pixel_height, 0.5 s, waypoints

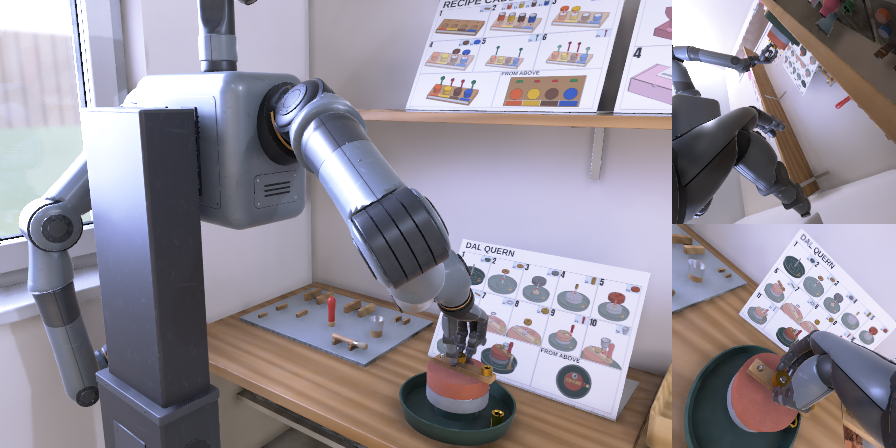R 237 487 971, -1 100 0, 63 0 77, 20, tips 17 29 123, 25 67 125, 6 65 125, -13 40 66. L -373 500 1177, 33 -32 89, -89 22 41, 96, tips 17 13 122, 29 -106 123, 6 -107 125, -18 -107 121. Base. Camera 614, 0 23 97, 100 0 0

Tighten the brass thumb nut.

R458353127499628500483t502515496i499492498m500492498r500500495 L174318114500500500500i500500500m500500500 B500500500
